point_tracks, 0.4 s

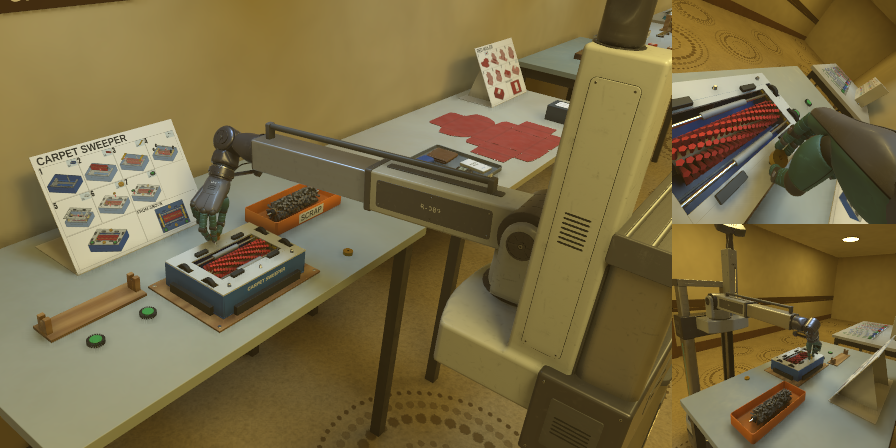R -300 23 1622, -7 88 48, -35 42 -84, 21, tips 15 29 122, 24 65 123, 6 65 123, -8 29 64, -17 31 57. Base. Camera 912, 8 -88 -48
0: (213.1, 188.7, 1.565)
1: (218.0, 228.7, 1.639)
2: (209.7, 235.9, 1.605)
3: (0.015, 0.029, 0.122)
4: (0.024, 0.065, 0.123)
5: (0.006, 0.065, 0.123)
6: (-0.008, 0.029, 0.064)
7: (-0.017, 0.031, 0.057)
base: (0.000, 0.000, 0.000)

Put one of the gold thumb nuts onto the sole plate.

0: (213.7, 191.5, 1.568)
1: (217.0, 232.6, 1.636)
2: (211.8, 237.2, 1.614)
3: (0.016, 0.038, 0.119)
4: (0.023, 0.061, 0.122)
5: (0.006, 0.061, 0.121)
6: (-0.008, 0.029, 0.063)
7: (-0.017, 0.032, 0.057)
